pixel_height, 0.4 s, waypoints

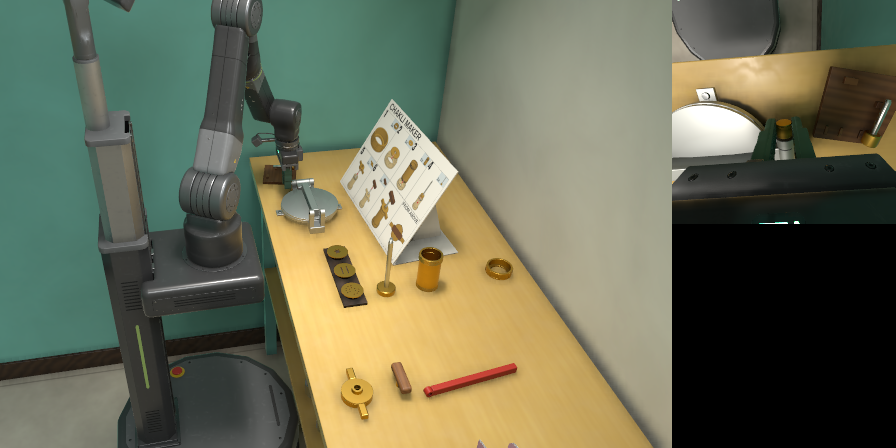R -104 1113 1747, 0 100 -1, -25 0 97, 18. Base. Camera 1153, 2 58 81, 100 -4 0

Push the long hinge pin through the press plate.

R287181040501501499512 B500500500
